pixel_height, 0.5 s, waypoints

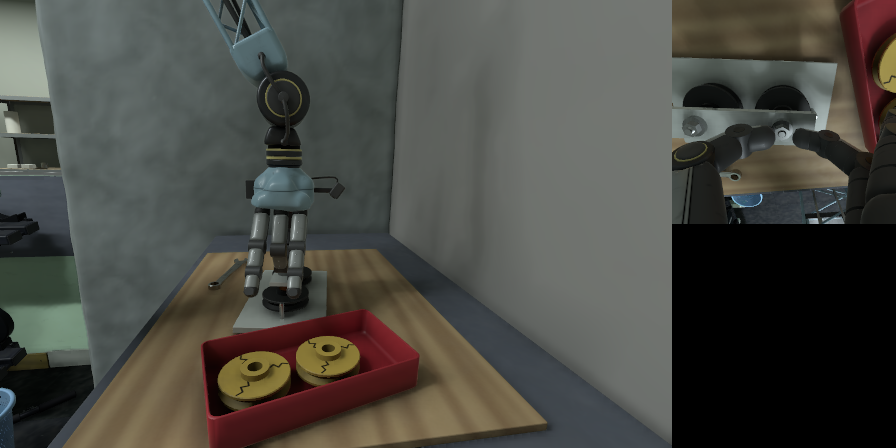R -86 196 547, 0 100 0, 0 0 -100, 18, tips 0 -22 158, 30 118 163, 0 19 160, -30 120 162. Camera 299, 1 21 98, 100 -2 0

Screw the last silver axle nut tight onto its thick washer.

R286264102500369500501t500500500i500502498m500500500r500504497
